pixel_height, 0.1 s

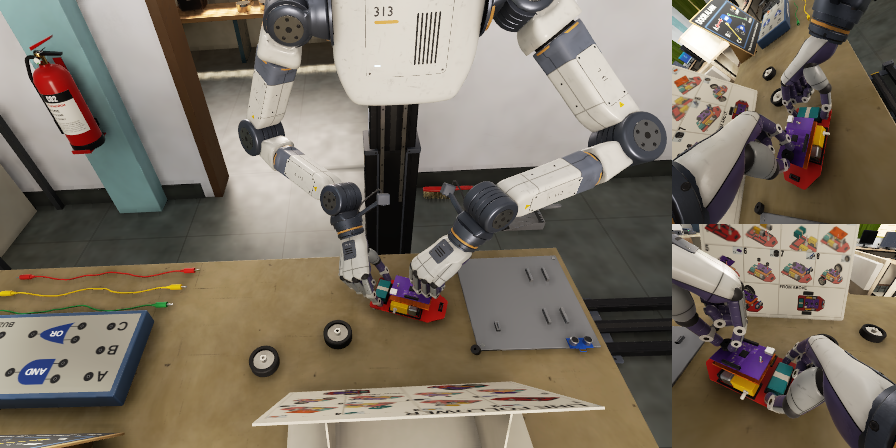R 53 747 552, 51 84 -17, -28 -3 -96, 33, tips 21 15 124, 16 81 125, 6 44 73, -10 40 65, -22 40 58. L 145 702 519, 3 100 1, 93 -3 38, 0, tips 6 -37 124, 25 -57 125, 6 -45 70, -10 -41 62, -22 -40 56. Base. Camera 771, -5 70 72, 100 7 0

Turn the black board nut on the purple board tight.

R381290015502499501499t494501500i500498500m500500499r500500500l500500500 L426287068500500500500t495501499i505497500m500500500r500500499l500500500 B500500500
